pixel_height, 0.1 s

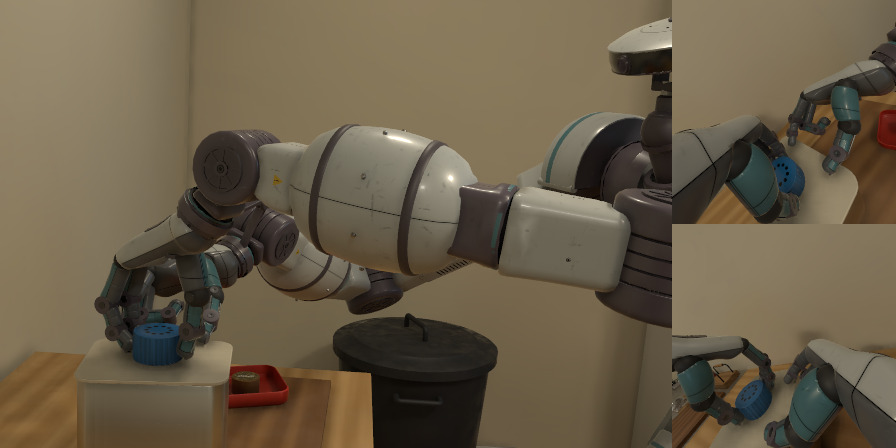R -199 347 1033, 5 51 -86, -100 -2 -6, 45, tips 25 13 153, 23 103 155, 9 54 91. L -197 334 965, 0 100 0, 93 0 -36, 50, tips 22 -20 153, 30 -92 155, 6 -90 154. Camera 528, 1 19 98, 100 -6 0

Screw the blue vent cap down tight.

R165334175501500500502t496498500i499502500m500500500 L156337193500518500485t502471494i499520496m501510497
